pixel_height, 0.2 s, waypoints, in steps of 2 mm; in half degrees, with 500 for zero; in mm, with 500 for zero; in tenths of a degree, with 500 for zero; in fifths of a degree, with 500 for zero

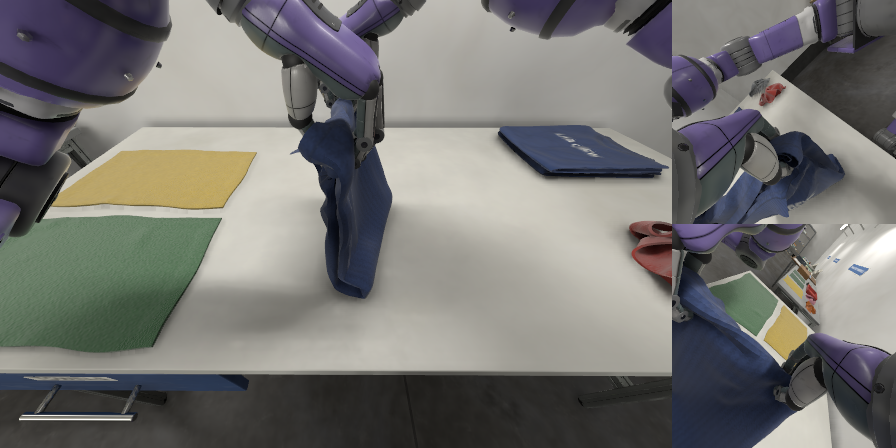R 17 129 402, 0 99 17, -100 -2 9, 9, tips 18 38 122, 21 63 125, 4 62 124, -12 60 122. L -2 127 222, 0 99 11, -100 -1 10, 5, tips 16 -40 122, 21 -60 125, 4 -60 124, -13 -57 122. Base. Head 0 46. Camera 1160, 0 72 70, 100 0 0

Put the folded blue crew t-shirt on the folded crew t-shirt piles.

R364084528507495498492t500514494i499489496m500496499r499500500 L370133529501500500495t502486494i499510497m500504498r500501499 B500501500 E499500
